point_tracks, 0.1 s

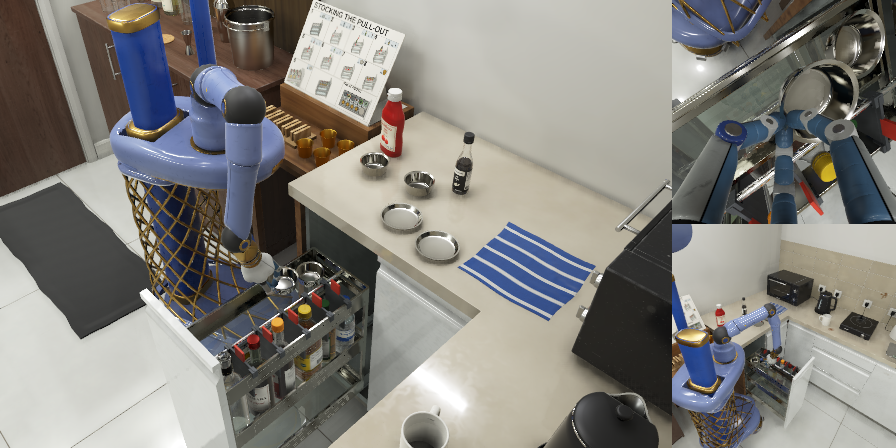R -180 172 1638, 25 55 80, 94 5 -33, 0, tips 0 -6 146, 9 6 147, -6 4 146. Base. Camera 1480, 1 -76 -65
0: (254.6, 263.5, 1.543)
1: (266.8, 284.6, 1.642)
2: (273.3, 285.2, 1.635)
3: (0.000, -0.006, 0.146)
4: (0.009, 0.006, 0.147)
5: (-0.006, 0.004, 0.146)
base: (0.000, 0.000, 0.000)

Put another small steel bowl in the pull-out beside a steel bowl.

0: (258.0, 268.8, 1.563)
1: (269.8, 289.3, 1.662)
2: (276.2, 290.0, 1.655)
3: (0.000, 0.003, 0.142)
4: (-0.003, -0.002, 0.139)
5: (0.005, -0.003, 0.139)
